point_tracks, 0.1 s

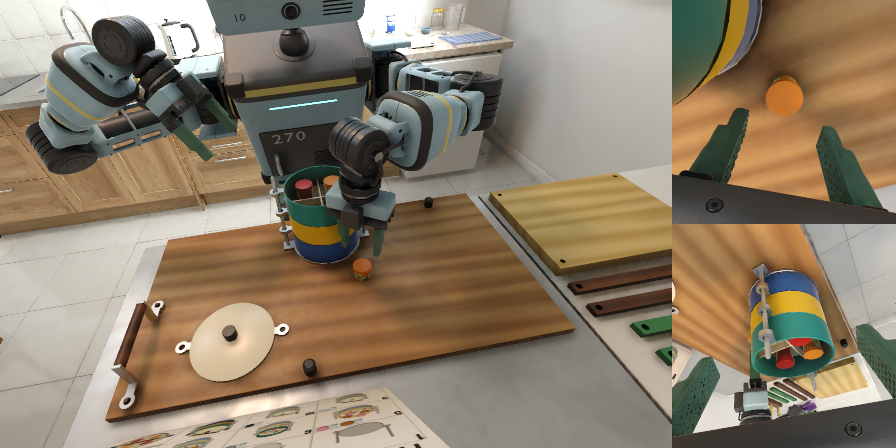R -234 -170 632, 58 66 48, 14 -66 74, 110. L 49 39 612, 7 75 66, 90 24 -36, 56. Base. Camera 1410, -7 -75 -66
0: (167.8, 85.5, 0.575)
1: (203.1, 154.0, 0.584)
2: (230.3, 123.9, 0.680)
10: (359.1, 192.7, 0.534)
11: (378.8, 248.5, 0.599)
12: (342.3, 238.3, 0.626)
base: (0.000, 0.000, 0.000)

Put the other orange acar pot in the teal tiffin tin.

0: (167.8, 85.6, 0.575)
1: (203.2, 154.2, 0.584)
2: (230.3, 124.0, 0.680)
10: (359.1, 207.9, 0.554)
11: (378.1, 260.2, 0.619)
12: (342.8, 249.8, 0.647)
